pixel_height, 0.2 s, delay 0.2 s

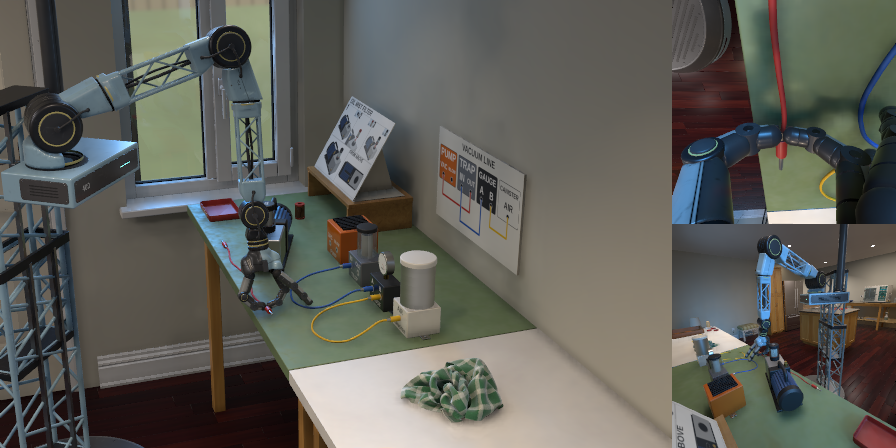R -193 1204 2489, 13 98 -18, 95 -7 31, 0, tips 0 -15 157, 30 116 164, 0 9 160, -30 116 164. Base. Camera 1218, 0 36 93, 100 0 0

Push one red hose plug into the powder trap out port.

R266299040500500500499t500505498i500487509m500491496r500488508
